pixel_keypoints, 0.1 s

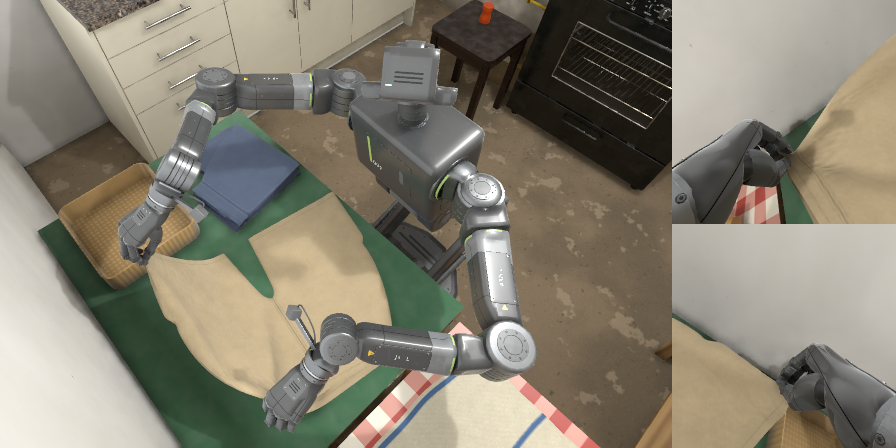R -413 74 1002, -16 65 74, -72 43 -54, 0, tips 14 52 120, 19 57 125, 3 57 125, -12 52 122, -28 54 109. L -108 367 910, -14 64 75, 72 -45 52, 0, tips 16 -49 121, 25 -58 126, 4 -57 125, -12 -51 122, -27 -53 109. Base. Camera 1871, 0 -53 -85

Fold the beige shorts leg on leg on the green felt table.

R308485494320537494311544493t505521488i500483492m501490495r500500500l500500500 L453733498451763497444773497t503476487i495521491m500509495r500500500l500500500 B500500500
